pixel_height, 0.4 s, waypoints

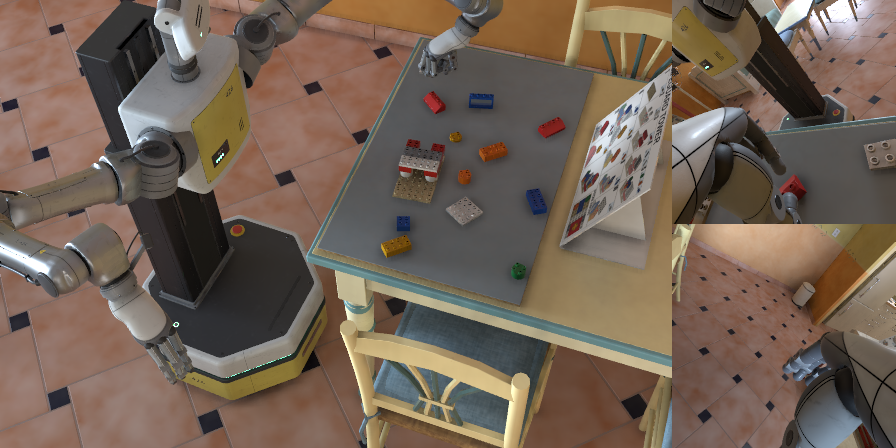R -406 1323 794, 0 100 0, 64 0 -77, 104, tips 9 -10 133, 25 112 135, 7 113 135, -11 113 131. L 166 1530 1727, 0 100 -6, 96 2 28, 11, tips 17 -32 122, 18 -70 124, 7 -47 79, -11 -43 71. Base. Camera 1608, -6 78 63, 100 7 0

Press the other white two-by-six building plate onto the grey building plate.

R165347285 L426046066506553503501t500500500i500500500m500500500r500500500 B500500500
